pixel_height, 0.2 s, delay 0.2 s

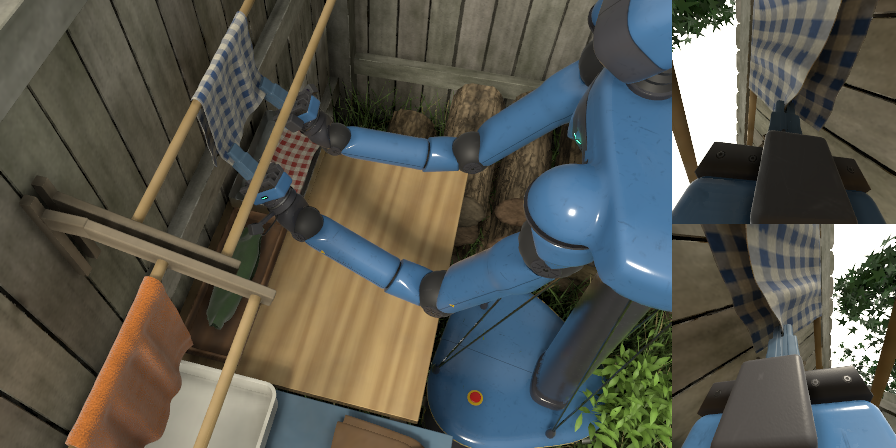R -200 977 962, -65 -76 5, 74 -64 -21, 2. L -248 969 778, -58 -76 28, -74 64 21, 2. Base. Camera 1423, -4 85 53, 100 5 0

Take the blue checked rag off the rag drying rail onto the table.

R266087442500500499498 L235153451500500499498 B500500500
